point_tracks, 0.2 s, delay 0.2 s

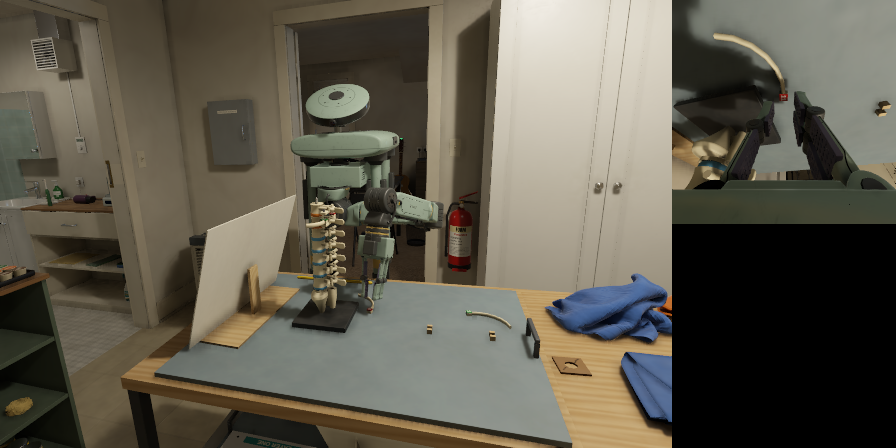R 94 181 1027, -10 99 -1, 86 8 -49, 25. Base. Camera 1355, -4 -97 -24
0: (374.8, 245.9, 1.028)
1: (362.7, 289.3, 1.038)
2: (378.0, 292.2, 1.016)
base: (0.000, 0.000, 0.000)

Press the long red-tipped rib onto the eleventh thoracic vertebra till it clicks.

0: (374.7, 252.3, 1.033)
1: (362.6, 295.4, 1.043)
2: (377.8, 298.3, 1.021)
